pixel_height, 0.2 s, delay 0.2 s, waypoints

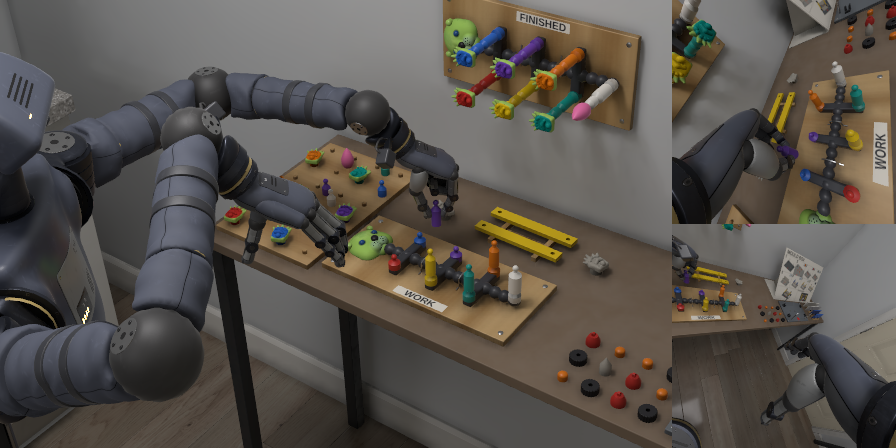R -116 881 1168, 0 100 0, 100 0 5, 96, tips 15 -12 123, 21 106 124, 4 106 125, -13 107 122, -28 104 102. L 96 1104 1557, 1 100 0, -100 1 -5, 3, tips 15 -33 124, 16 -59 125, 7 -44 65, -10 -40 58, -21 -40 53. Base. Camera 1205, -4 58 81, 100 7 0

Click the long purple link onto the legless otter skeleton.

R292251324 L454229086499500501497t502481493i503519493m500499497r499498499l500499499 B500500500
